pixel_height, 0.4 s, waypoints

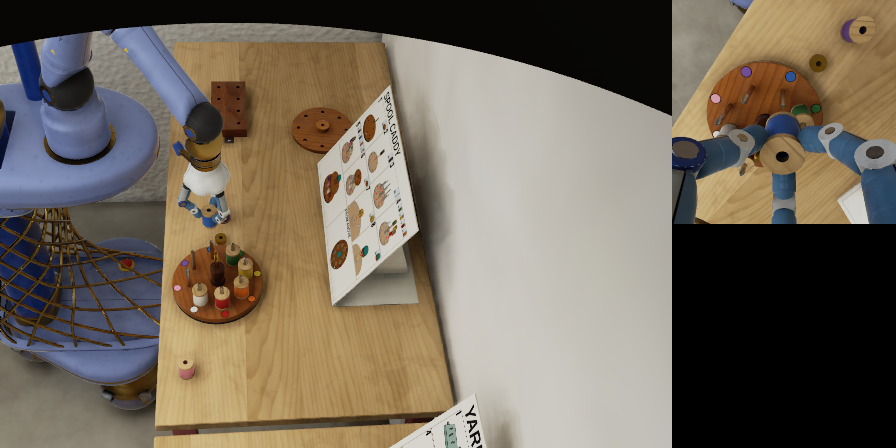R -164 1326 1087, 0 100 0, 97 0 25, 26, tips 0 -22 146, 17 10 146, -18 10 146. Base. Camera 1512, 6 78 63, 100 -7 0

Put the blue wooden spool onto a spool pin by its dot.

R210230120500500501485t500511496i486492493m514492493
